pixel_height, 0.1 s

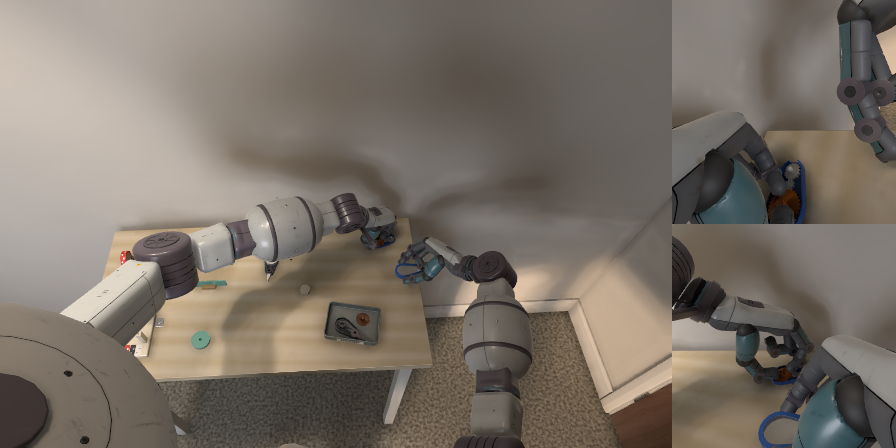R 179 1124 643, -71 70 -10, -13 0 99, 18, tips 24 29 153, 22 87 155, 8 46 85. L 109 1167 769, 0 100 0, -71 0 -70, 4, tips 24 -41 133, 27 -74 135, 9 -56 79. Base. Camera 1171, -1 82 58, 100 1 0

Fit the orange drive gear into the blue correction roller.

R406269047500500500486t502535489i506463487m500501499 L377239004500500500502t501502500i500500500m500500500 B500500500
